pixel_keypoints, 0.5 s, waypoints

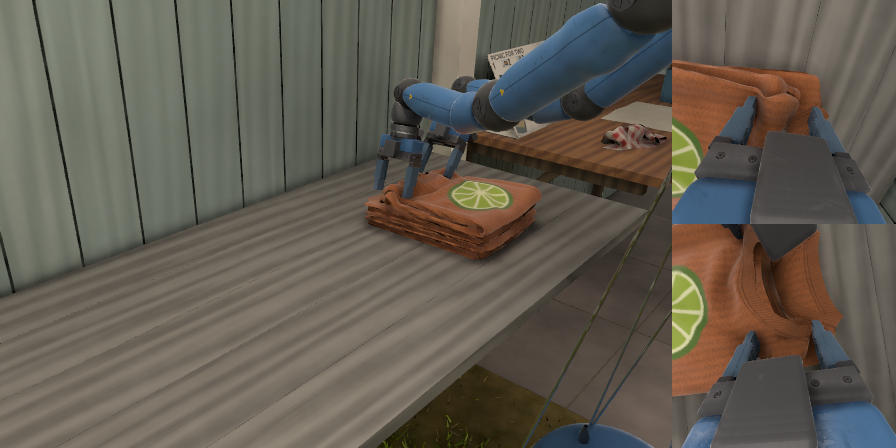R 252 -138 1618, -37 93 -6, -73 -26 63, 76. L 136 -84 1503, -16 97 20, -74 -25 63, 76. Base. Camera 652, 0 -91 -42

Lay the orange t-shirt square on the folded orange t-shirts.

R613328488606398498585390484 L564345486543416483565425498 B500500500
